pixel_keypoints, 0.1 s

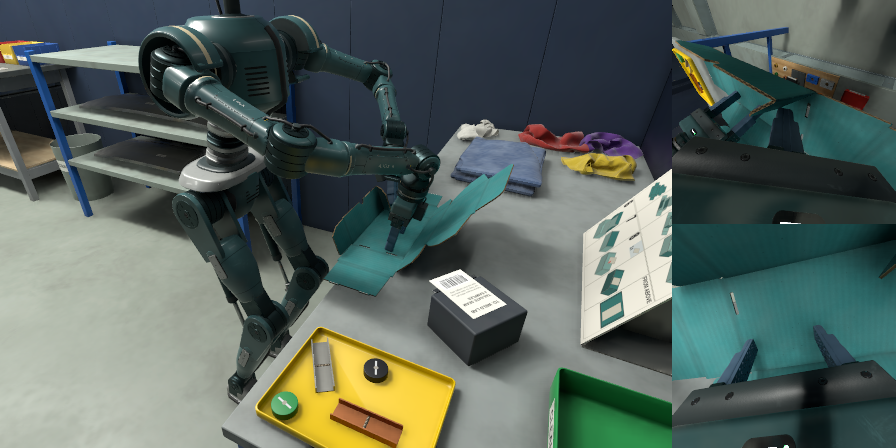R 148 32 982, -19 80 57, 43 -46 78, 79. L 156 -63 1099, -5 98 -22, 55 21 81, 0. Base. Camera 1341, 0 -86 -50

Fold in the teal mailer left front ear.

R571462506549539502562508508 L556405499557467499553464499 B500500500
